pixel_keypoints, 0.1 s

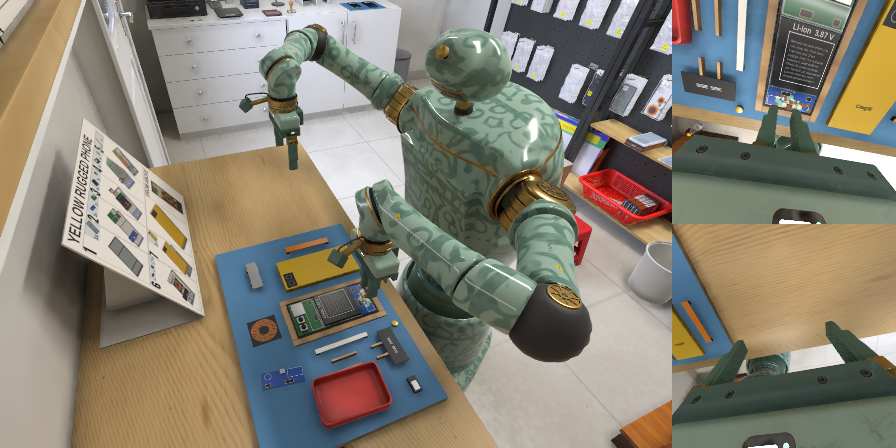R -128 -182 974, -3 74 67, -38 -63 68, 110. L 67 127 769, -3 75 66, -38 -62 69, 19. Base. Camera 667, 3 -74 -67

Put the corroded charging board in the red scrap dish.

R446326500457412500442374500 L535529514526581513534601514 B500500500
